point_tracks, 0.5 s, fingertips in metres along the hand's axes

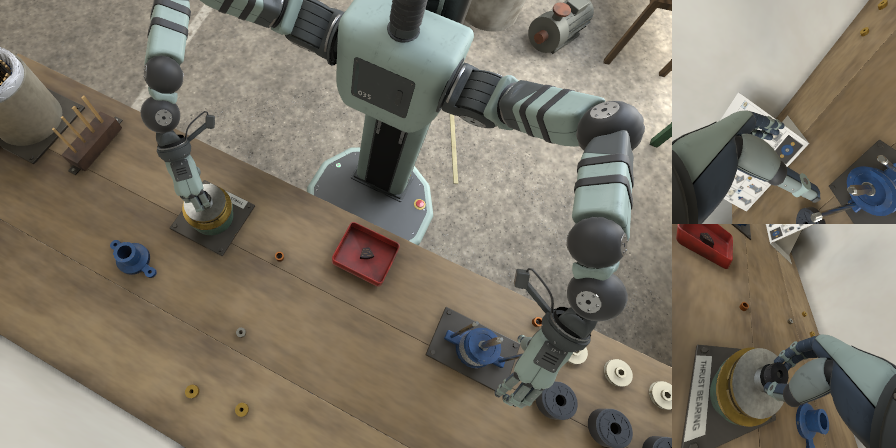R -297 -61 965, -2 38 92, 31 88 -36, 24, tips 12 22 104, 20 58 105, 5 58 105, -9 35 48. L 292 236 723, -2 38 93, 47 -81 34, 81, tips 13 10 103, 18 -89 104, 3 -89 105, -11 -90 102. Base. Camera 994, 3 -38 -92
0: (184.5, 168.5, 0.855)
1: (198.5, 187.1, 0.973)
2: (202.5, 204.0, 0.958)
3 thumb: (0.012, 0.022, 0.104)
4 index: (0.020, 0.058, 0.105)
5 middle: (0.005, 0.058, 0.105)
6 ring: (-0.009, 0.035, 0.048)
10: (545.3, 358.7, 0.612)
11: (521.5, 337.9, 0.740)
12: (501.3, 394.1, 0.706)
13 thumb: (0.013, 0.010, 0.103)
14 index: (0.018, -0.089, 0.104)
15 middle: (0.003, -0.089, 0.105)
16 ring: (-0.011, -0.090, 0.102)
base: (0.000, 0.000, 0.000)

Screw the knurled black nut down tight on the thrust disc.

0: (184.5, 168.9, 0.854)
1: (205.5, 192.2, 0.969)
2: (195.5, 199.8, 0.961)
3 thumb: (0.016, 0.048, 0.094)
4 index: (0.018, 0.045, 0.101)
5 middle: (0.004, 0.045, 0.100)
6 ring: (-0.009, 0.035, 0.047)
10: (545.7, 359.1, 0.612)
11: (521.8, 338.2, 0.740)
12: (501.6, 394.4, 0.706)
